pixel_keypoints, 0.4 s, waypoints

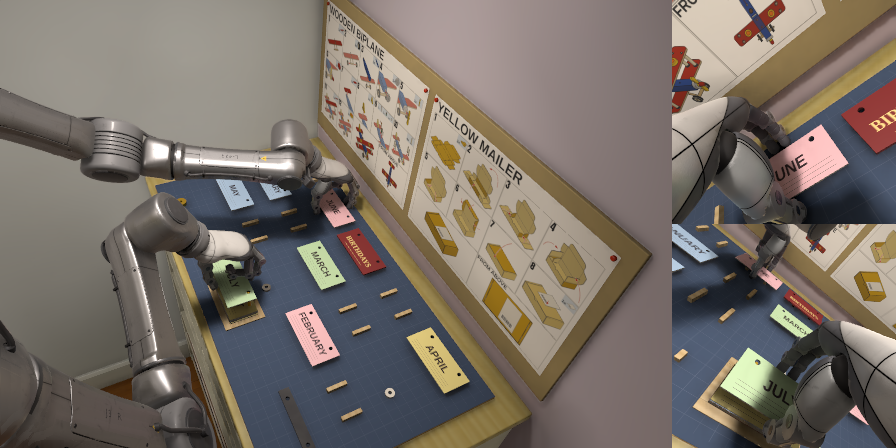R -205 103 1013, -7 72 69, 89 -27 36, 55, tips 13 15 134, 26 86 136, 7 86 136, -11 44 69. L -6 -44 1245, -7 71 70, -89 27 -36, 66, tips 12 -9 134, 26 -92 135, 7 -92 135, -11 -43 72. Base. Camera 868, 7 -71 -70

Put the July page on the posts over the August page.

R390516502379587504412571501t500502500i500499500m500499500r500500500 L500413499478479499513464501t500499500i500500500m500501500r500500499 B500500500
